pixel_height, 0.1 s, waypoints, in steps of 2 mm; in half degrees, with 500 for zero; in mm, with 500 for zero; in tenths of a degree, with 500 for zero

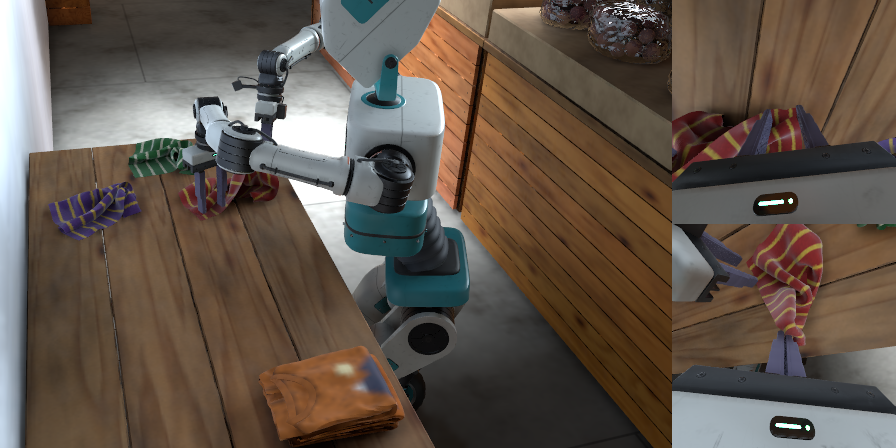R -135 958 1806, -5 97 -25, 11 25 96, 2. L -258 1023 1692, 0 100 0, -76 0 -65, 46. Base. Camera 1864, 3 53 85, 100 -6 0

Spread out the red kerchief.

R263162453500500500501 L212209411499500500500 B500500500
